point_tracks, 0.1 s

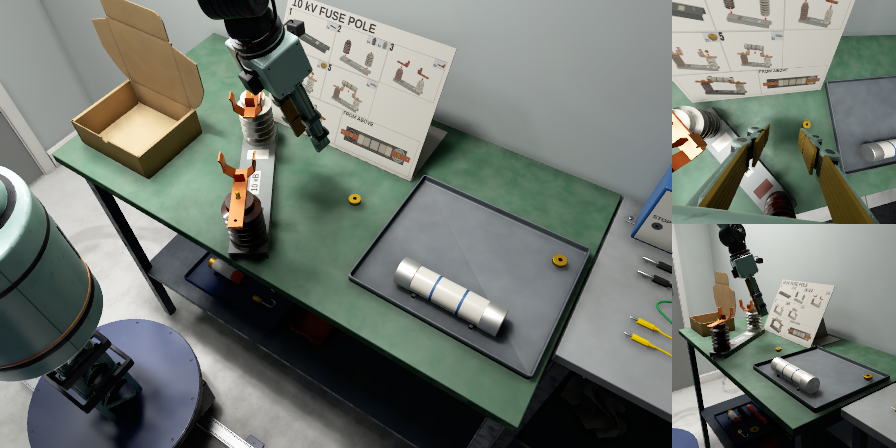R -55 -186 1075, 29 49 82, 64 53 -55, 58. Base. Camera 918, -3 -60 -80
0: (285.6, 89.1, 0.976)
1: (295.8, 122.2, 1.096)
2: (319.7, 139.3, 1.053)
base: (0.000, 0.000, 0.000)

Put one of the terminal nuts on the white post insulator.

0: (289.4, 90.2, 0.978)
1: (299.4, 124.1, 1.097)
2: (322.4, 141.6, 1.053)
